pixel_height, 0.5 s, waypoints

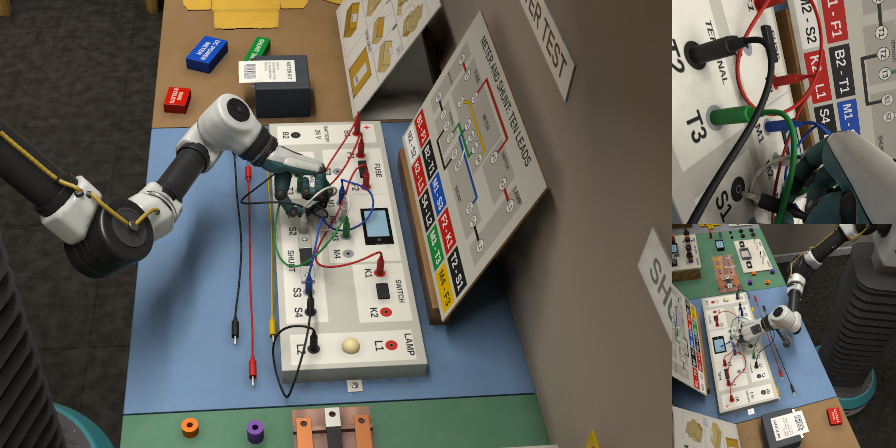R -6 1072 1130, 26 81 -52, 92 -5 39, 0, tips 16 35 106, 19 56 108, 6 45 63, -10 43 56, -22 42 51. Base. Camera 1131, 2 69 72, 100 -3 0

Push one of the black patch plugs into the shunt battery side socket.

R311216058500500500499t504519489i504483488m500500500r500500500l501500500
